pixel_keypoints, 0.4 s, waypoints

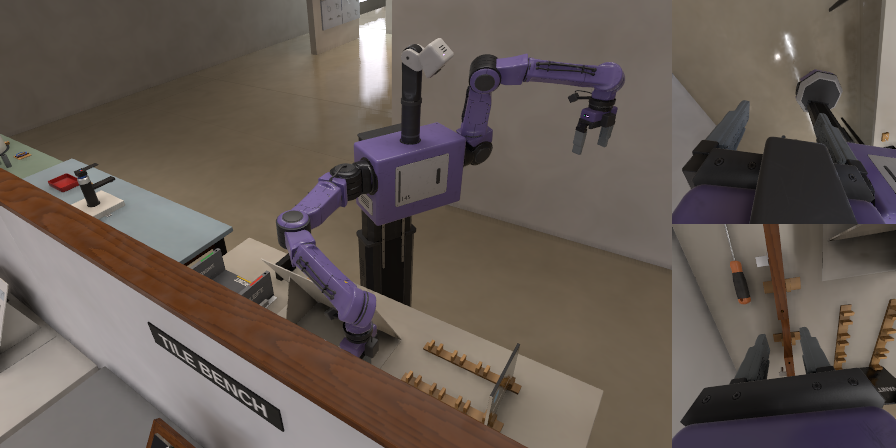R 59 356 1145, 6 83 56, 54 -50 68, 44. L 788 -242 1440, 6 83 56, -91 27 -30, 94. Base. Camera 1157, -6 -83 -56

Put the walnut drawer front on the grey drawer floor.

R532708532526767532539741529 L761327500737388500765376500 B500500500
